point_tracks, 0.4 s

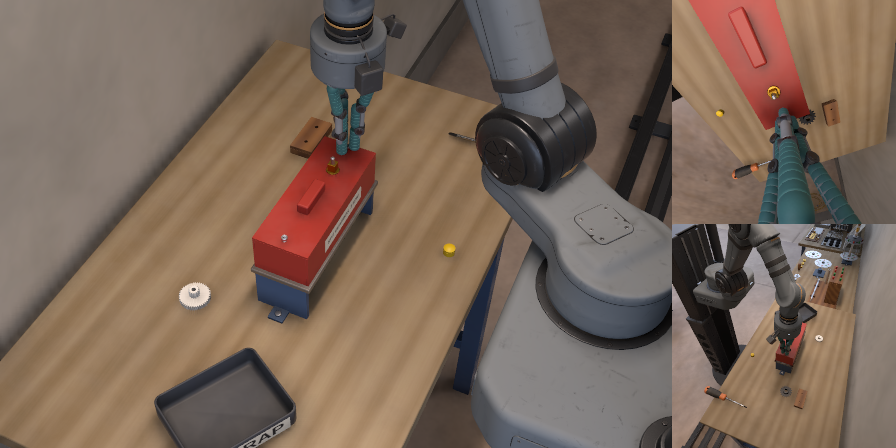R 15 -120 1333, -1 67 74, -100 -6 4, 8. Base. Camera 1059, 0 -67 -74
0: (346.6, 75.9, 1.244)
1: (354.8, 141.2, 1.333)
2: (335.8, 140.2, 1.334)
base: (0.000, 0.000, 0.000)

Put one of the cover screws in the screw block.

0: (347.3, 72.4, 1.239)
1: (354.4, 138.2, 1.328)
2: (337.0, 137.2, 1.329)
